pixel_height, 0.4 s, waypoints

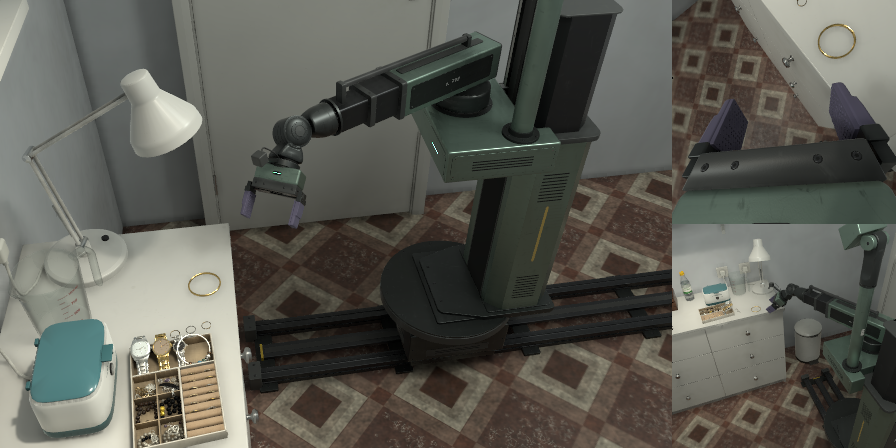R -126 908 1061, -23 63 -74, -95 0 30, 94. Base. Camera 1016, 1 66 75, 100 -1 0

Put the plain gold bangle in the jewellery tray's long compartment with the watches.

R269215108500500500500 B569500500
